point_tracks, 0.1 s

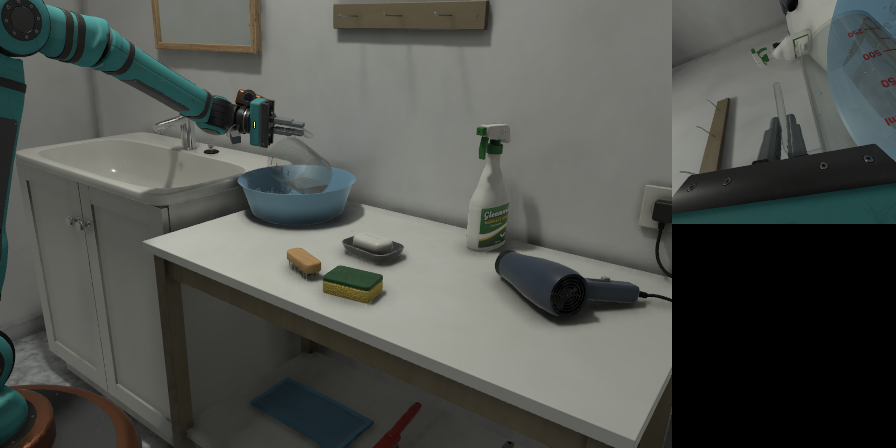R -91 -233 1414, 96 19 -20, -8 89 45, 10. Camera 1199, 0 -95 -33
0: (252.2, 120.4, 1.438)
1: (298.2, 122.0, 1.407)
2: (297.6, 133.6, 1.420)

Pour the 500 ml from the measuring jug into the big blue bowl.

0: (249.9, 119.1, 1.451)
1: (295.2, 118.2, 1.419)
2: (295.3, 126.3, 1.426)
